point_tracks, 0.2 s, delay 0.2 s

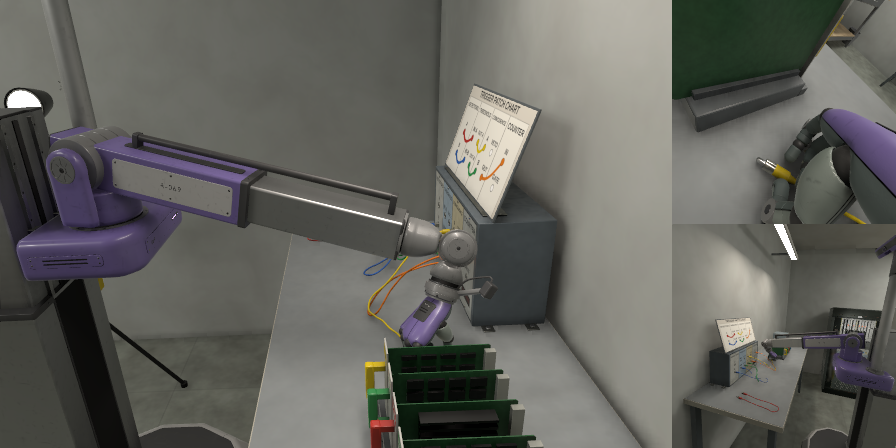R 180 271 888, 25 93 28, -86 34 -37, 6, tips 17 29 104, 18 66 105, 6 36 87, -8 31 78, -18 32 71. Base. Camera 589, -5 -93 -37
0: (420.7, 313.8, 0.854)
1: (439.4, 368.0, 0.893)
2: (427.9, 374.6, 0.883)
3: (0.017, 0.029, 0.104)
4: (0.018, 0.066, 0.105)
5: (0.006, 0.036, 0.087)
6: (-0.008, 0.031, 0.078)
7: (-0.018, 0.032, 0.071)
base: (0.000, 0.000, 0.000)

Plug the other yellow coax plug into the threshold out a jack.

0: (420.4, 314.0, 0.855)
1: (438.1, 368.8, 0.892)
2: (429.2, 374.0, 0.884)
3: (0.017, 0.034, 0.104)
4: (0.018, 0.062, 0.105)
6: (-0.008, 0.031, 0.077)
